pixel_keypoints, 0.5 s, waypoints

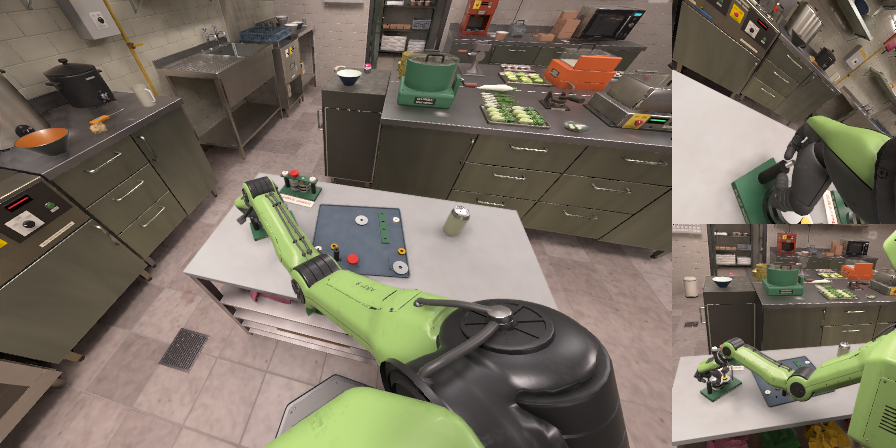R -284 -17 777, 4 54 84, -81 -47 35, 12, tips 17 28 107, 18 66 108, 7 43 71, -10 40 65. Head -28 49. Camera 634, 0 -66 -75

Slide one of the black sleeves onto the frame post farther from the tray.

R405450468423490469415481474t500500500i499500500m499501504r500500500
